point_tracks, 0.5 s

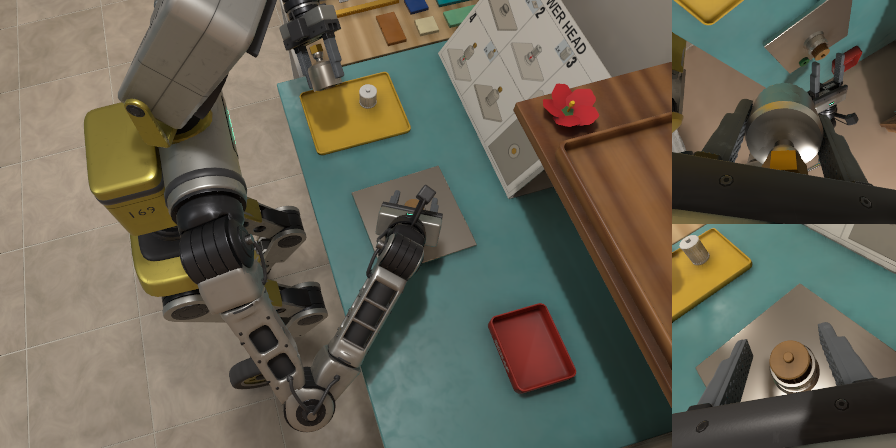R 155 -45 1073, 24 -47 85, 97 21 -15, 63. L -21 -290 1081, 31 94 16, 74 -13 -65, 58. Base. Camera 1034, -5 -44 -90
0: (406.5, 229.2, 0.970)
1: (393.3, 195.8, 1.079)
2: (435.2, 204.3, 1.066)
10: (304.5, 15.1, 1.061)
11: (339.0, 69.6, 1.055)
12: (310.0, 81.9, 1.106)
base: (0.000, 0.000, 0.000)

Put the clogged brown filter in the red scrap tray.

0: (405.6, 233.9, 0.987)
1: (392.7, 200.4, 1.095)
2: (434.0, 208.8, 1.083)
10: (304.4, 15.0, 1.061)
11: (337.0, 70.3, 1.058)
12: (311.7, 81.0, 1.103)
